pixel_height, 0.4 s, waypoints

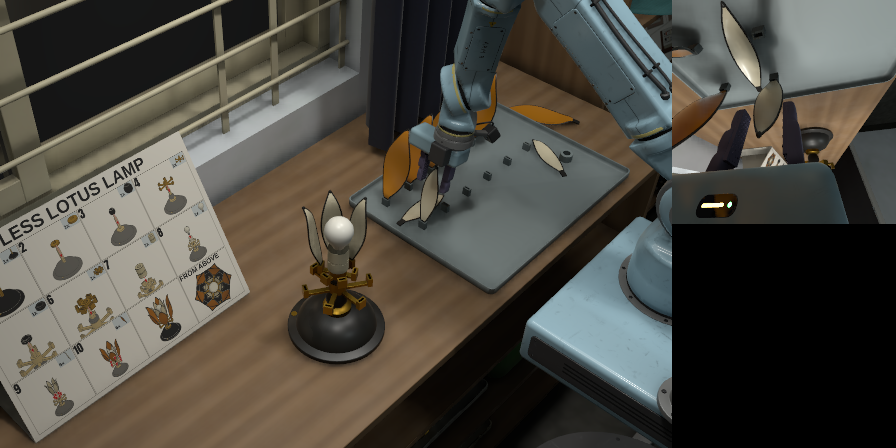R 207 1032 1236, -12 99 -11, 73 1 -69, 40. Base. Camera 1139, 1 67 74, 100 -2 0

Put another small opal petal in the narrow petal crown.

R441182108487501511493 B500500500
